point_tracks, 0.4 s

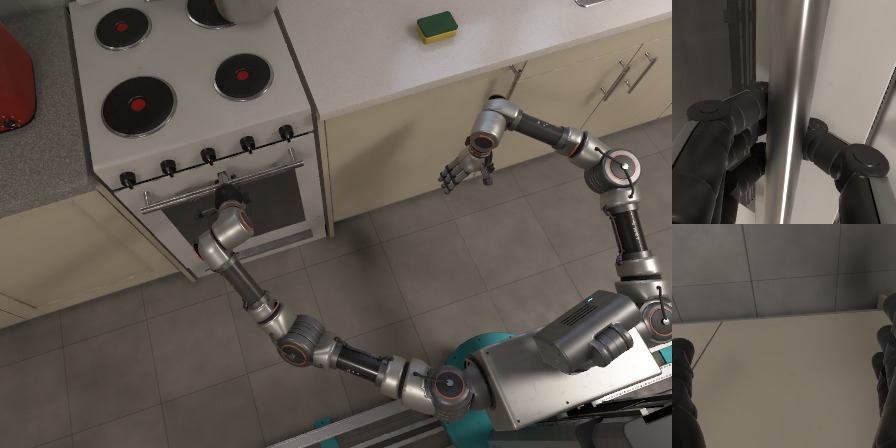R 392 -141 1448, 3 41 91, -95 30 -10, 126, tips 0 -75 145, 23 74 147, 0 74 147, -23 74 147. L -299 -115 1325, -26 -54 80, -19 -78 -59, 0, tips 0 4 143, 23 5 141, 0 -8 146, -23 5 141. Base. Camera 1913, -3 -40 -91
0: (476.1, 154.1, 1.339)
1: (489.1, 168.5, 1.456)
2: (444.0, 182.9, 1.441)
3: (0.000, -0.075, 0.145)
4: (0.023, 0.074, 0.147)
5: (0.000, 0.074, 0.147)
6: (-0.023, 0.074, 0.147)
10: (229.0, 203.2, 1.229)
11: (224.0, 177.5, 1.319)
12: (226.4, 183.7, 1.331)
13: (0.000, 0.004, 0.143)
14: (0.023, 0.005, 0.141)
15: (0.000, -0.008, 0.146)
16: (-0.023, 0.005, 0.141)
base: (0.000, 0.000, 0.000)

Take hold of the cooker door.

0: (476.0, 154.2, 1.338)
1: (489.1, 168.5, 1.455)
2: (443.9, 183.0, 1.440)
10: (234.0, 221.0, 1.222)
11: (228.1, 192.7, 1.308)
12: (230.5, 198.5, 1.321)
13: (0.000, -0.018, 0.128)
14: (0.023, 0.006, 0.140)
15: (0.000, 0.007, 0.140)
16: (-0.023, 0.006, 0.140)
